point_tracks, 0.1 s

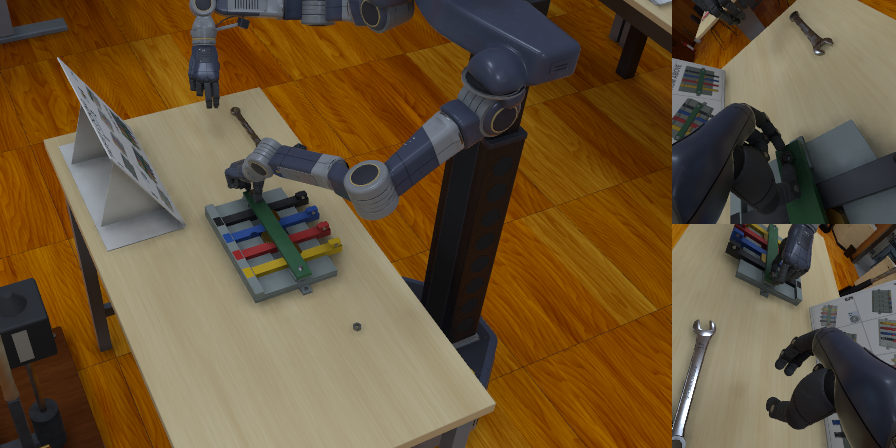R -321 -327 2246, -5 72 69, 10 69 -72, 35, tips 14 22 124, 24 71 125, 7 71 126, -10 40 66, -22 39 59. L -209 -70 2106, -5 72 69, 53 61 -59, 10, tips 18 -28 108, 18 -62 109, 7 -45 63, -10 -43 56, -22 -41 51. Base. Camera 2307, 5 -72 -69
0: (209.2, 57.5, 2.163)
1: (211.4, 90.9, 2.266)
2: (211.5, 103.2, 2.227)
3: (0.014, 0.022, 0.124)
4: (0.024, 0.071, 0.125)
5: (0.007, 0.071, 0.126)
6: (-0.010, 0.040, 0.066)
7: (-0.022, 0.039, 0.059)
10: (248.4, 156.0, 2.023)
11: (252.1, 197.7, 2.097)
12: (246.3, 190.4, 2.115)
13: (0.018, -0.028, 0.108)
14: (0.018, -0.062, 0.109)
15: (0.007, -0.045, 0.063)
16: (-0.010, -0.043, 0.056)
17: (-0.022, -0.041, 0.051)
base: (0.000, 0.000, 0.000)

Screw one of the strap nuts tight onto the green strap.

0: (209.1, 57.6, 2.163)
1: (211.3, 90.9, 2.266)
2: (211.4, 103.3, 2.227)
3: (0.015, 0.021, 0.124)
4: (0.024, 0.070, 0.125)
7: (-0.021, 0.040, 0.059)
10: (249.0, 155.6, 2.025)
11: (253.9, 198.7, 2.096)
12: (245.9, 188.6, 2.121)
13: (0.017, -0.019, 0.106)
14: (0.017, -0.072, 0.108)
15: (0.007, -0.044, 0.069)
16: (-0.010, -0.043, 0.060)
17: (-0.022, -0.040, 0.055)
base: (0.000, 0.000, 0.001)
